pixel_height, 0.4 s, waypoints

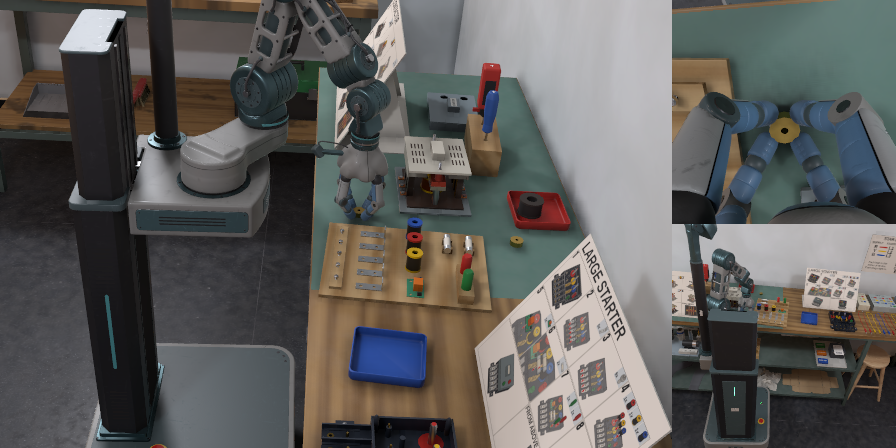R 106 996 1558, -1 100 1, 76 0 66, 24, tips 0 -21 158, 21 0 158, 0 23 158, -22 0 158. Base. Camera 1017, 3 55 83, 100 -6 0

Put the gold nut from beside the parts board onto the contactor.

R358207023500500500482t500509496i489500494m500486494r514500494 B500500500
